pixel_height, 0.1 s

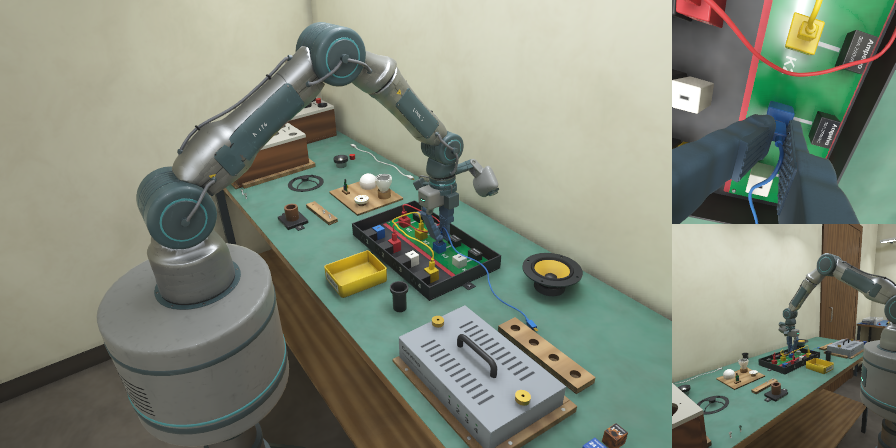R 209 726 1111, 2 100 -1, 88 -1 47, 10. Base. Camera 784, -5 51 86, 100 10 0

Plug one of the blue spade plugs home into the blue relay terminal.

R440240040490501495491 B500500500
